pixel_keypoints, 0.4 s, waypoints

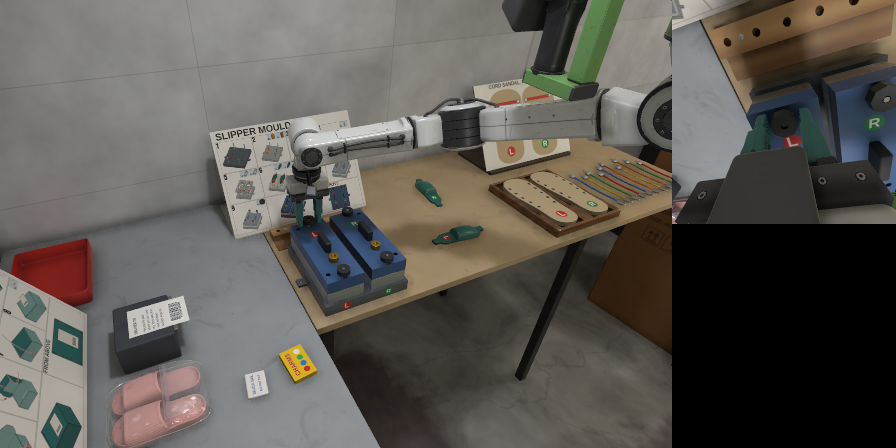R -70 -14 1101, -1 81 58, 94 -19 28, 38. Base. Camera 717, 1 -81 -58

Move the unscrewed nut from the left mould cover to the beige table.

R470430500465488511479492490
